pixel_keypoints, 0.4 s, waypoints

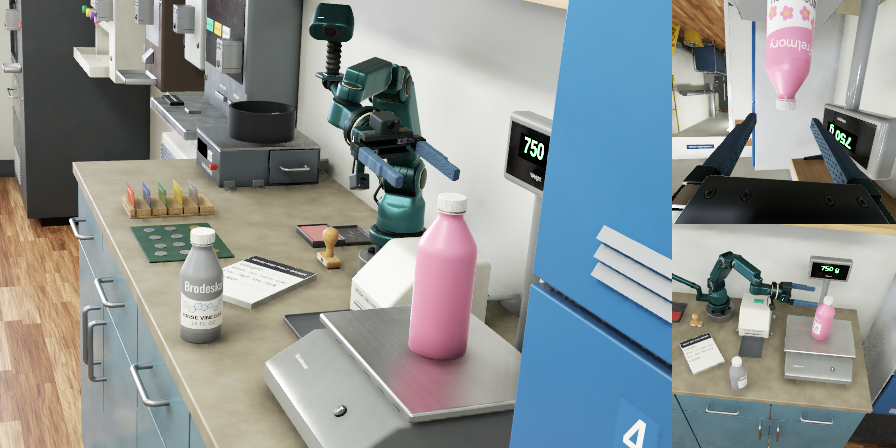R 119 -66 1371, 46 45 -77, 88 -12 45, 80. Camera 680, 6 -95 -30

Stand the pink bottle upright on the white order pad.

R573422457590480451653470455
